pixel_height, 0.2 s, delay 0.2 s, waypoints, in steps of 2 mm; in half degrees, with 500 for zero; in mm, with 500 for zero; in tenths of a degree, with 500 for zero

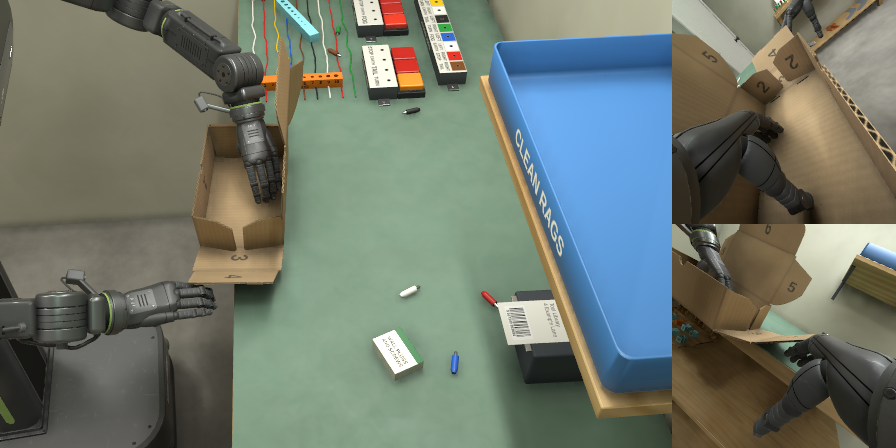R -248 957 729, 32 88 36, 87 -42 24, 81, tips 13 -11 103, 18 90 104, 4 89 105, -10 90 102, -24 88 86. L -155 962 1028, 2 100 -3, -31 3 95, 81, tips 13 9 102, 18 -89 104, 3 -90 105, -11 -90 102, -23 -88 86. Base. Camera 1835, 0 72 69, 100 0 0

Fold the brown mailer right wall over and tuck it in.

R183278462488490509500t500500500i500502500m500500500r500499500l501500500 L253183433500500501490t503498501i500499500m500505501r500500500l500501501 B500500500
